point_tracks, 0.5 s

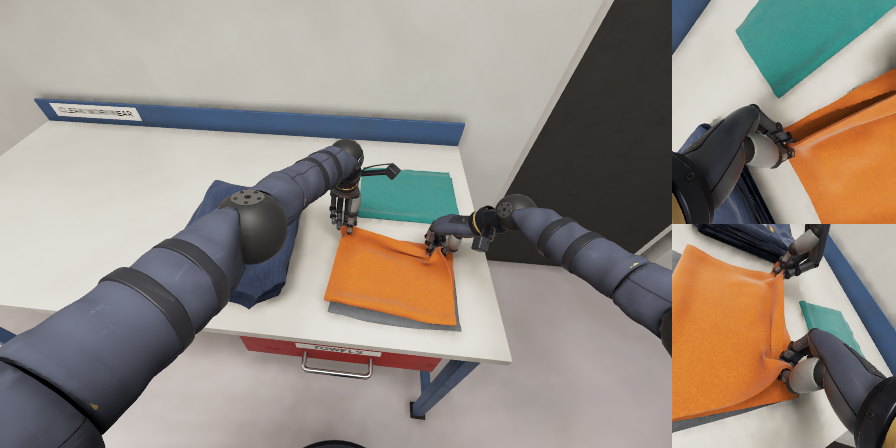R 256 75 781, -4 72 70, -75 -48 45, 0, tips 16 44 122, 21 58 125, 4 56 123, -13 53 122, -28 55 109. L 36 8 806, -6 94 35, -11 34 -93, 0, tips 16 -37 126, 25 -51 126, 5 -50 126, -13 -47 122, -27 -49 109. Base. Head 6 49. Camera 1479, 0 -66 -75
0: (450.6, 217.9, 0.698)
1: (440.0, 254.6, 0.777)
2: (432.9, 250.4, 0.786)
3: (0.016, 0.044, 0.122)
4: (0.021, 0.058, 0.125)
5: (0.004, 0.056, 0.123)
6: (-0.013, 0.053, 0.122)
7: (-0.028, 0.055, 0.109)
10: (352.2, 180.9, 0.764)
11: (348.4, 227.5, 0.797)
12: (348.9, 224.8, 0.815)
13: (0.016, -0.037, 0.126)
14: (0.025, -0.051, 0.126)
15: (0.005, -0.050, 0.126)
16: (-0.013, -0.047, 0.122)
17: (-0.027, -0.049, 0.109)
base: (0.000, 0.000, 0.000)
head: (0.099, 0.849)

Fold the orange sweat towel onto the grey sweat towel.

0: (450.2, 218.0, 0.699)
1: (439.9, 254.5, 0.778)
2: (432.9, 250.4, 0.787)
3: (0.018, 0.060, 0.115)
4: (0.020, 0.045, 0.120)
5: (0.004, 0.053, 0.122)
7: (-0.027, 0.055, 0.109)
10: (352.0, 180.9, 0.764)
11: (348.1, 227.5, 0.797)
12: (348.6, 224.8, 0.816)
13: (0.018, -0.068, 0.112)
14: (0.019, -0.034, 0.118)
15: (0.005, -0.043, 0.121)
head: (0.097, 0.850)
